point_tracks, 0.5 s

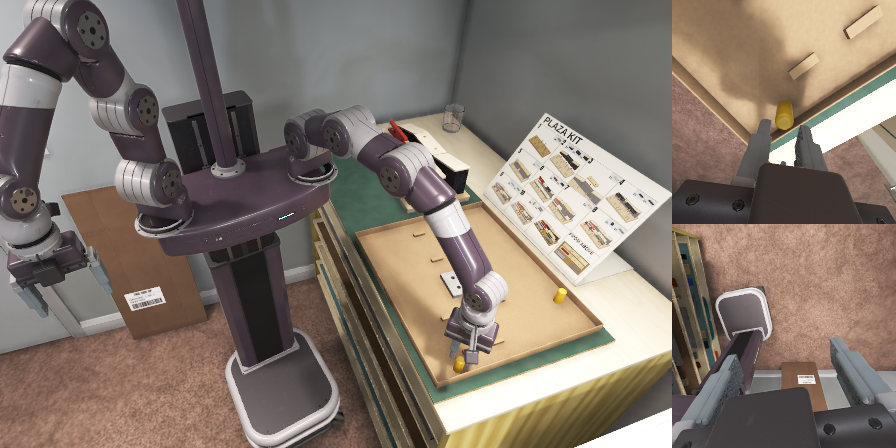R -464 128 727, 2 75 66, -88 33 -34, 94. L 284 293 916, 2 75 66, 87 31 -37, 28. Base. Camera 919, -2 -75 -66
0: (40.5, 247.2, 0.647)
1: (108.5, 282.7, 0.746)
2: (38.1, 307.8, 0.707)
10: (472.7, 322.3, 0.837)
11: (472.4, 358.4, 0.907)
12: (451.2, 349.1, 0.925)
base: (0.000, 0.000, 0.000)

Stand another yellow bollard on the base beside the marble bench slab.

0: (40.6, 247.1, 0.647)
1: (108.5, 282.7, 0.746)
2: (38.1, 307.7, 0.707)
10: (469.5, 329.1, 0.853)
11: (469.9, 363.8, 0.924)
12: (449.1, 354.8, 0.942)
